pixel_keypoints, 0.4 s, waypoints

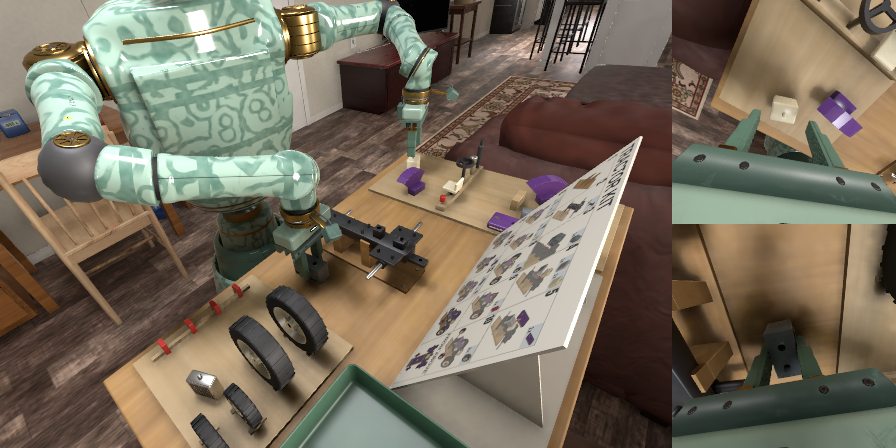R -50 84 670, 9 78 61, -57 55 -61, 32. L 212 -212 908, 10 79 61, -36 60 -72, 64. Base. Camera 498, -9 -78 -61

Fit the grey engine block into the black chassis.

R462464462475535452469544481 L579316500 B500500500
